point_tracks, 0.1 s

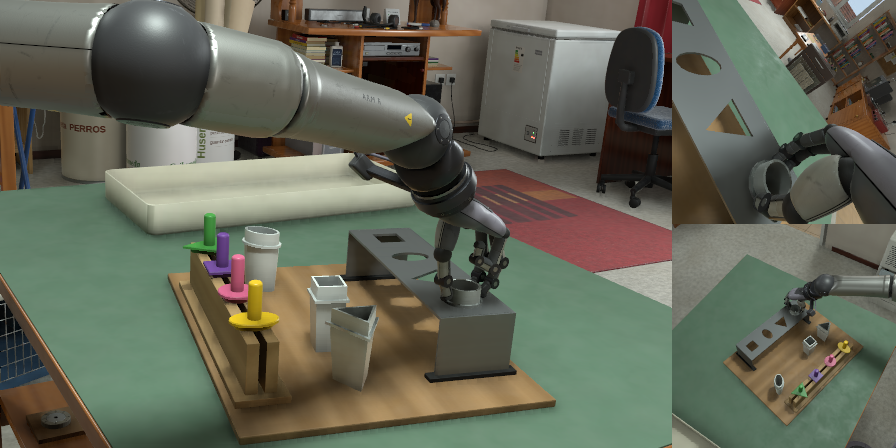R 136 67 949, -7 96 29, 84 -10 54, 31, tips 12 17 105, 20 60 105, 5 61 105, -9 36 47. Base. Camera 432, 6 -95 -30
0: (475.2, 177.2, 0.914)
1: (444.1, 289.3, 0.935)
2: (480.4, 282.6, 0.962)
3: (0.012, 0.017, 0.105)
4: (0.020, 0.060, 0.105)
5: (0.005, 0.061, 0.105)
6: (-0.009, 0.036, 0.047)
base: (0.000, 0.000, 0.000)

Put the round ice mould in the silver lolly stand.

0: (474.9, 178.0, 0.915)
1: (449.1, 289.1, 0.939)
2: (475.2, 284.2, 0.959)
3: (0.013, 0.019, 0.104)
4: (0.020, 0.059, 0.105)
5: (0.005, 0.060, 0.105)
